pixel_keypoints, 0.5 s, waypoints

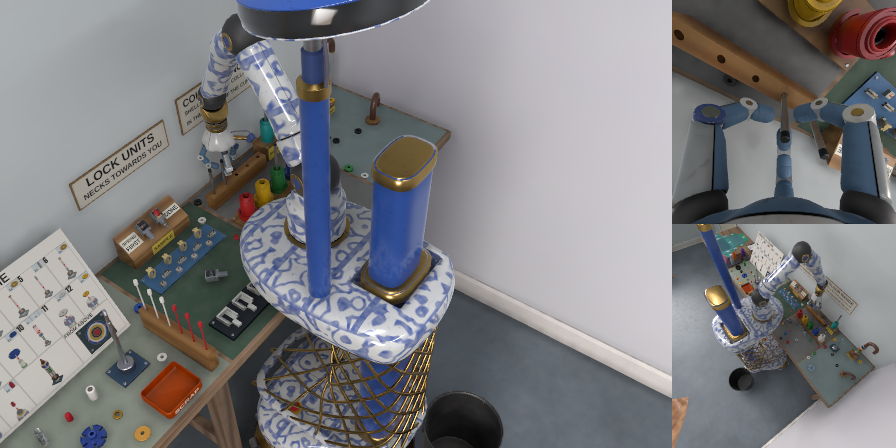R -324 -161 1916, 0 70 72, -54 60 -59, 23, tips 0 -20 132, 17 10 133, -17 10 133. Base. Camera 1376, 0 -69 -72

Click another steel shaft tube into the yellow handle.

R383376509392419507385429510t500500500i500500500m500500500 B500500500
